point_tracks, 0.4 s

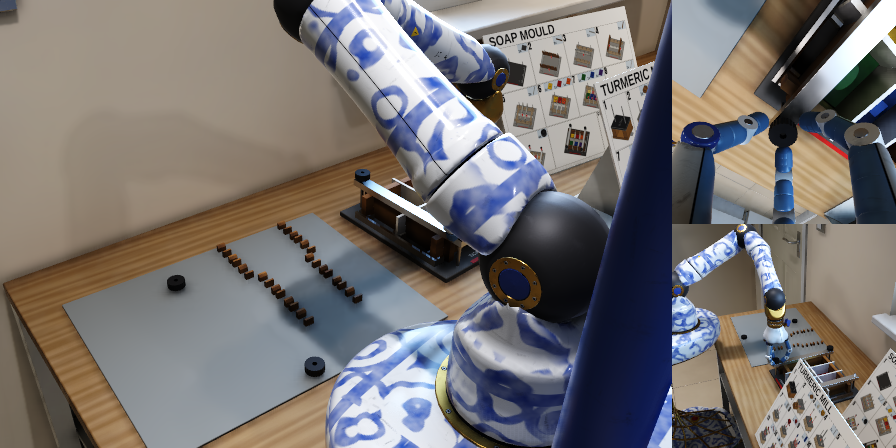R 198 3 1061, 0 84 54, 67 -40 63, 34, tips 0 -25 146, 21 13 146, -22 12 146. Base. Camera 662, 1 -84 -54
0: (469.9, 156.5, 0.996)
1: (451.7, 231.8, 1.044)
2: (470.5, 218.0, 1.078)
3: (0.000, -0.025, 0.146)
4: (0.021, 0.013, 0.146)
5: (-0.022, 0.012, 0.146)
base: (0.000, 0.000, 0.000)

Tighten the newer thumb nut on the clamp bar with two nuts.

0: (470.2, 156.5, 0.996)
1: (466.6, 234.3, 1.039)
2: (456.4, 215.7, 1.083)
4: (0.021, 0.013, 0.147)
